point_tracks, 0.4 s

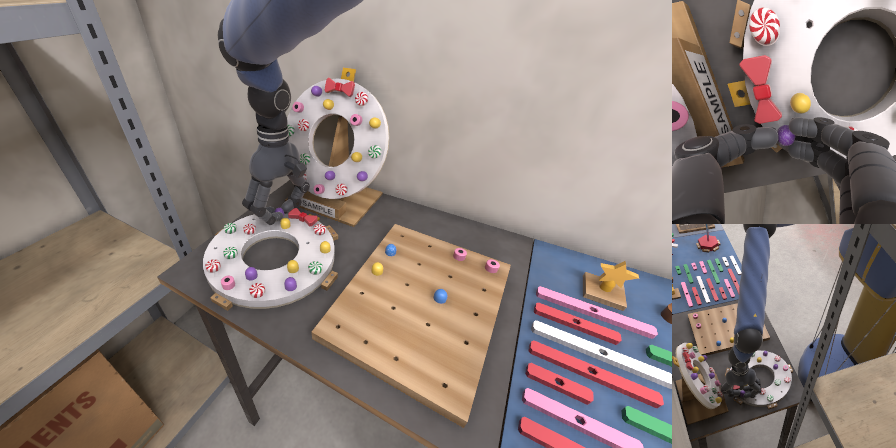R -128 -22 733, -3 80 60, -71 41 -57, 11, tips 0 -18 157, 15 15 158, -15 16 159. Base. Camera 1263, -1 -78 -62
0: (275.1, 166.5, 0.660)
1: (284.8, 211.0, 0.742)
2: (273.8, 216.2, 0.724)
3: (0.000, -0.018, 0.157)
4: (0.015, 0.015, 0.158)
5: (-0.015, 0.016, 0.159)
base: (0.000, 0.000, 0.000)

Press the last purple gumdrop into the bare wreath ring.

0: (274.3, 162.9, 0.654)
1: (286.0, 207.2, 0.739)
2: (271.2, 214.2, 0.715)
3: (0.000, -0.023, 0.158)
4: (0.015, 0.021, 0.159)
5: (-0.015, 0.021, 0.159)
